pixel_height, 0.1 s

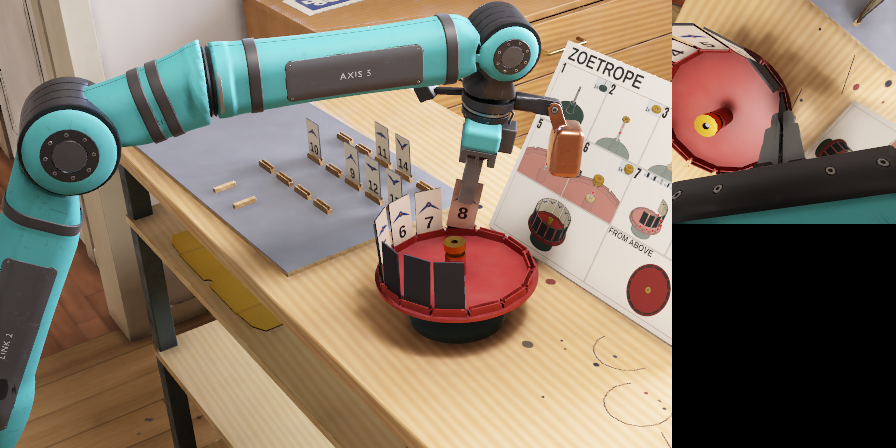R 121 753 1345, -21 98 3, 15 0 99, 1. Camera 888, -4 51 86, 100 8 0

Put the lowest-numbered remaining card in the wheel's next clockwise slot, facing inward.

R467195130500501500499
